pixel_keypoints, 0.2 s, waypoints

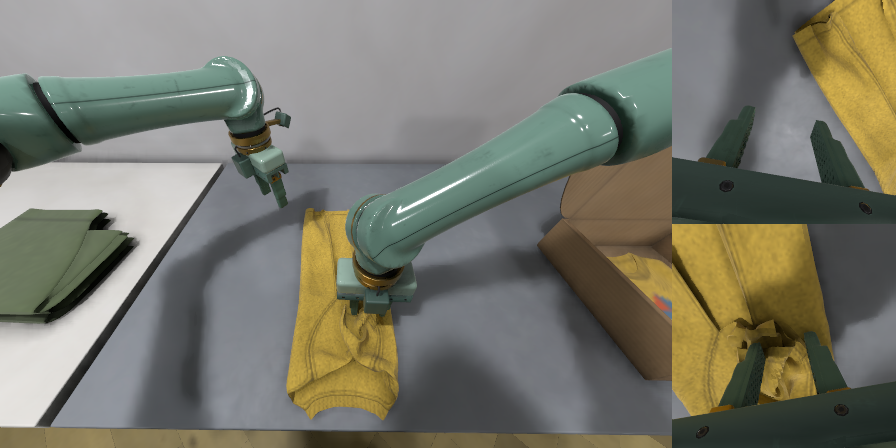R 59 152 407, 1 71 71, 100 3 -4, 39. L -139 -65 499, 7 66 75, 71 49 -50, 55. Base. Head 0 45. Camera 424, 0 -71 -71

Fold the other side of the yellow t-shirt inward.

R537569502517622501543624502 E500500
